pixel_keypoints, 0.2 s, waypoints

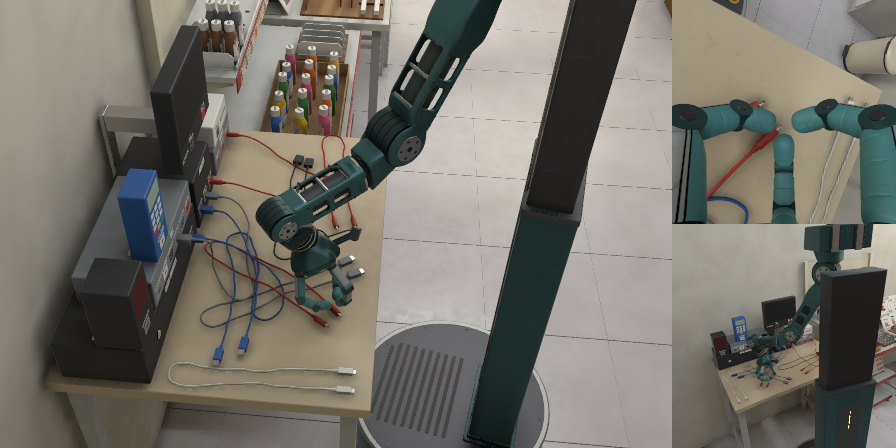R 0 159 1533, 37 86 34, -26 45 -86, 16, tips 0 -17 136, 14 8 137, -14 8 137. Base. Camera 1220, 1 -72 -69

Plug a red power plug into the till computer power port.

R476542500501611502497627498t500500500i500500500m500500500 B500500450
